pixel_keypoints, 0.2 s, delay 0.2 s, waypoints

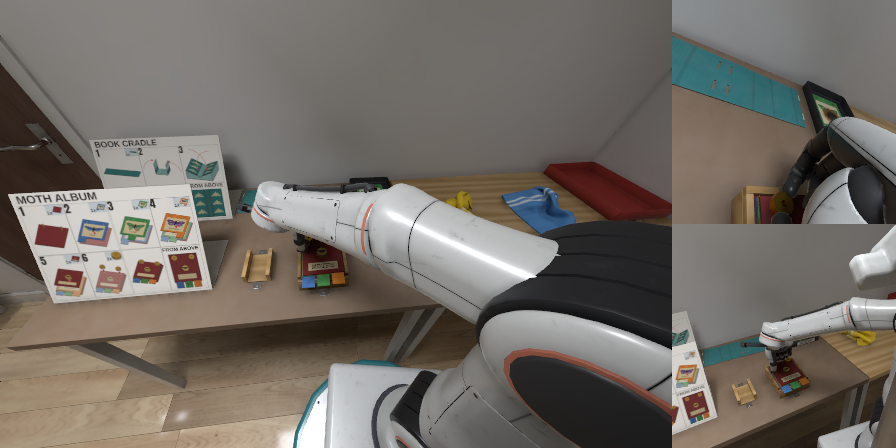R -80 55 704, -1 70 71, 41 -65 65, 7, tips 24 46 154, 25 87 156, 9 61 97, -14 57 87, -30 57 78. Base. Camera 594, 0 -71 -70

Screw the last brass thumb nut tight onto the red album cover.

R470483499471526508476524489t502506498i501495498m500500494r500502494l500502495 B501500500
